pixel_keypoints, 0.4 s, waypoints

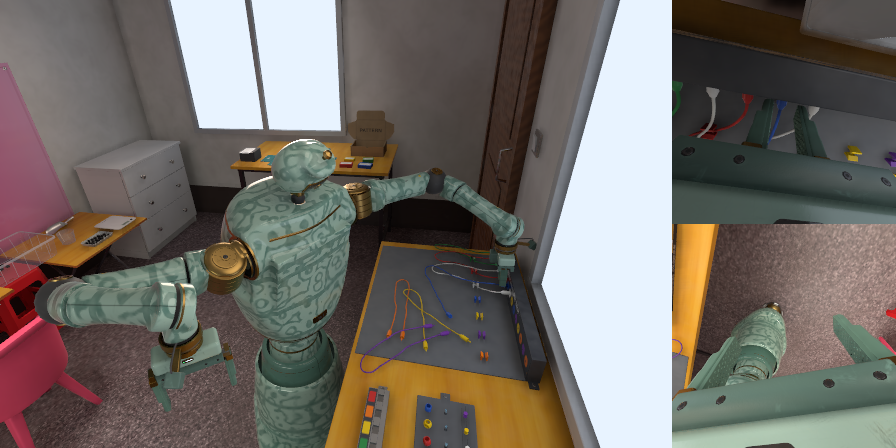R -257 315 700, 5 87 49, -91 25 -34, 110. L 566 190 1255, 12 88 47, -28 48 -83, 26. Base. Camera 860, -5 -87 -48

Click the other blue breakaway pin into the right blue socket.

R349680500 L648543462640594468647583460 B501500500
